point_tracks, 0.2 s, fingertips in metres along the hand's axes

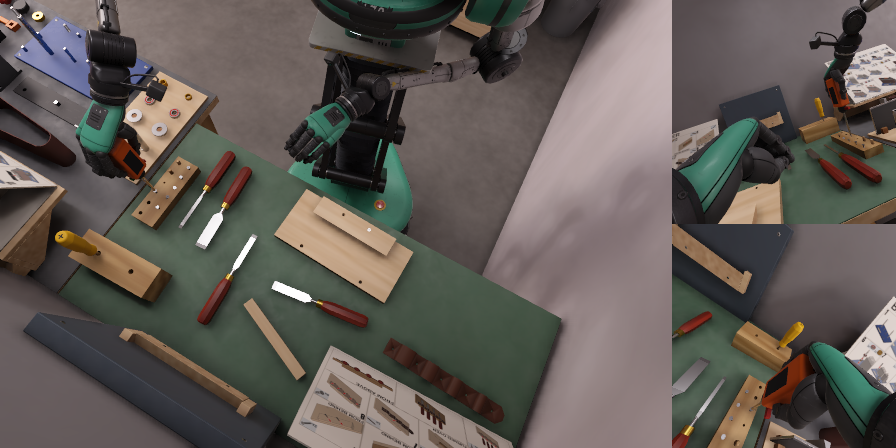R -419 -120 795, -2 44 90, -49 78 -39, 36, tips 8 16 123, 19 65 126, 4 68 126, -14 65 122, -28 61 109. L -98 -168 874, -68 51 53, 35 -42 84, 0, tips 13 -49 121, 22 -49 125, 3 -49 124, -13 -51 122, -28 -53 110. Base. Camera 1732, 4 -33 -94
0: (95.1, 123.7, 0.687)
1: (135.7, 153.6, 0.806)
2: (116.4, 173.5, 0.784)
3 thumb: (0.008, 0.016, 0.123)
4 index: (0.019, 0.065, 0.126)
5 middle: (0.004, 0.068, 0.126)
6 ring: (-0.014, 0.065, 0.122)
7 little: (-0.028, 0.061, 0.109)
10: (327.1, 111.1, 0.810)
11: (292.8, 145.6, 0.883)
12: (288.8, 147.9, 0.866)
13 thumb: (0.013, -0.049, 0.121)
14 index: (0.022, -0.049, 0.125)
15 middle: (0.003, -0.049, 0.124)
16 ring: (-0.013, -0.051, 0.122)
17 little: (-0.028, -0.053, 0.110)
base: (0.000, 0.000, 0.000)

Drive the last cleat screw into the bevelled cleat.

0: (91.0, 119.3, 0.675)
1: (130.2, 153.0, 0.791)
2: (115.7, 167.7, 0.775)
3 thumb: (0.014, 0.057, 0.110)
4 index: (0.020, 0.041, 0.116)
5 middle: (0.005, 0.054, 0.120)
6 ring: (-0.012, 0.058, 0.120)
10: (327.2, 110.9, 0.810)
11: (292.9, 145.5, 0.882)
12: (288.9, 147.8, 0.866)
13 thumb: (0.021, -0.080, 0.101)
14 index: (0.018, -0.028, 0.113)
15 middle: (0.005, -0.039, 0.119)
16 ring: (-0.013, -0.052, 0.122)
17 little: (-0.027, -0.053, 0.110)
